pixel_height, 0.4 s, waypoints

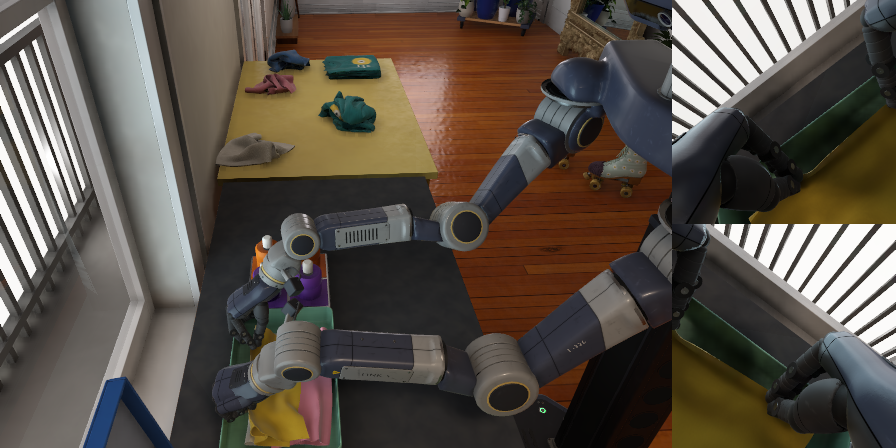R -160 797 689, 6 99 -15, -98 3 -20, 0, tips 16 41 125, 23 48 125, 7 53 126, -10 43 56, -22 42 51. L -154 795 548, 5 99 15, 99 -3 -10, 0, tips 15 -40 125, 23 -45 124, 8 -49 126, -10 -43 56, -22 -41 51. Base. Camera 848, 0 60 80, 100 0 0

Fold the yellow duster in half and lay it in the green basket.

R251340050500500500500t501520492i498493497m498490495r500500500l500500500 L245403051500500500500t501478491i498506498m497510495r500500500l501500500 B500500500
